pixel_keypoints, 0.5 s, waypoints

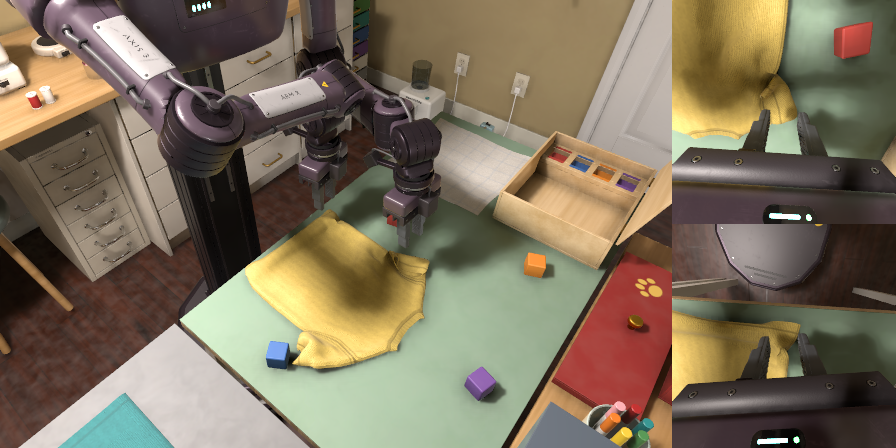R -24 -56 1026, 1 70 72, 53 -61 59, 33. L 143 20 919, 7 73 68, 69 -53 50, 33. Base. Camera 759, -1 -70 -72

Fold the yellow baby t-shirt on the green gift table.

R488392502482470502495448502 L576441499581504499566526498 B500500500
